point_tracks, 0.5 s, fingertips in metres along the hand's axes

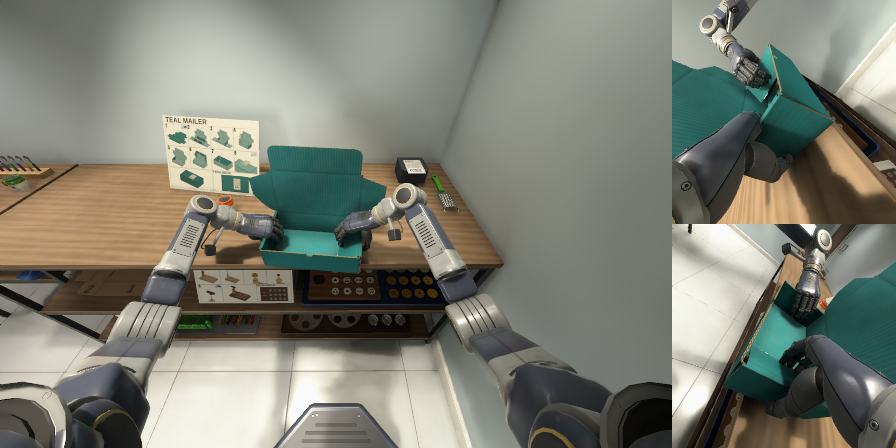R 50 66 708, -11 69 71, -98 -21 5, 60, tips 15 4 125, 21 77 126, 4 81 125, -12 77 121, -27 78 109. L -215 58 762, 19 42 89, -98 7 18, 4, tips 14 -40 122, 21 -58 124, 4 -60 124, -12 -62 121, -28 -65 109. Base. Head 0 45. Camera 596, 0 -71 -70
0: (357.9, 216.8, 0.622)
1: (363.4, 246.5, 0.706)
2: (338.6, 241.1, 0.710)
3 thumb: (0.015, 0.004, 0.125)
4 index: (0.021, 0.077, 0.126)
5 middle: (0.004, 0.081, 0.125)
6 ring: (-0.012, 0.077, 0.121)
7 little: (-0.027, 0.078, 0.109)
10: (253.8, 225.4, 0.656)
11: (268.6, 240.2, 0.764)
12: (275.1, 239.8, 0.760)
13 thumb: (0.014, -0.040, 0.122)
14 index: (0.021, -0.058, 0.124)
15 middle: (0.004, -0.060, 0.124)
16 ring: (-0.012, -0.062, 0.121)
17 little: (-0.028, -0.065, 0.109)
base: (0.000, 0.000, 0.000)
head: (0.000, 0.779)

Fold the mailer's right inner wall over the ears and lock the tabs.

0: (360.3, 219.2, 0.640)
1: (362.4, 247.5, 0.724)
2: (342.7, 242.9, 0.727)
3 thumb: (0.015, 0.014, 0.124)
4 index: (0.020, 0.070, 0.125)
5 middle: (0.004, 0.075, 0.124)
6 ring: (-0.012, 0.076, 0.121)
7 little: (-0.028, 0.072, 0.109)
10: (256.3, 230.3, 0.667)
11: (271.1, 243.7, 0.776)
12: (276.5, 243.4, 0.772)
13 thumb: (0.019, -0.065, 0.109)
14 index: (0.020, -0.045, 0.119)
15 middle: (0.004, -0.053, 0.122)
16 ring: (-0.012, -0.059, 0.120)
17 little: (-0.028, -0.064, 0.109)
